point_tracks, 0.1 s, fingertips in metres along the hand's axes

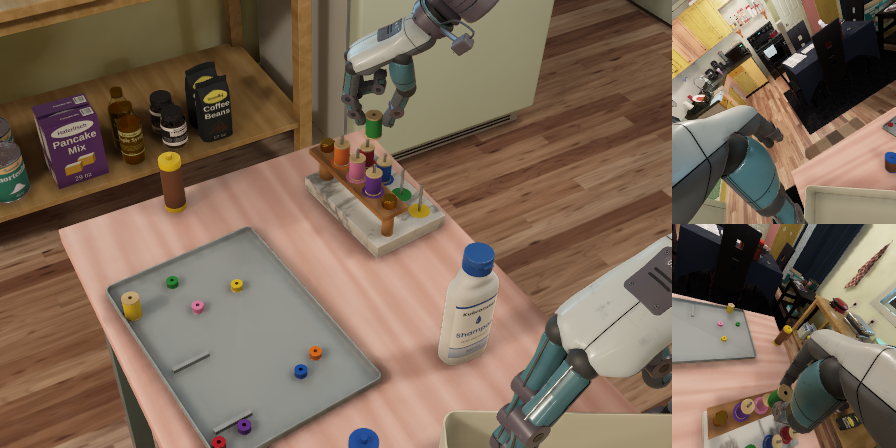R 60 -168 1340, -2 73 69, -99 -10 7, 9, tips 21 38 152, 23 79 155, 9 55 79. L 194 140 670, -1 73 68, 88 -31 35, 119, tips 22 14 152, 30 -130 154, 6 -130 154. Base. Camera 1886, 2 -73 -68
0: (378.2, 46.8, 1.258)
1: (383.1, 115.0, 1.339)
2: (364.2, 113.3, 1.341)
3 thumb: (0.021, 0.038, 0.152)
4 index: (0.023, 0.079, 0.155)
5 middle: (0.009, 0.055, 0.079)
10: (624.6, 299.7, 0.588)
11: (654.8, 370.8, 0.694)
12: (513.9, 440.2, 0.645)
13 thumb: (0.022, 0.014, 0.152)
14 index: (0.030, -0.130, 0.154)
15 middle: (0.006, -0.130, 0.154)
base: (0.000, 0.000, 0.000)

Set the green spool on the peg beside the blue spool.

0: (404.5, 42.3, 1.279)
1: (405.6, 109.5, 1.361)
2: (392.9, 108.5, 1.362)
3 thumb: (0.022, 0.046, 0.150)
4 index: (0.024, 0.069, 0.152)
10: (625.1, 299.7, 0.588)
11: (655.3, 370.9, 0.694)
12: (514.5, 440.3, 0.645)
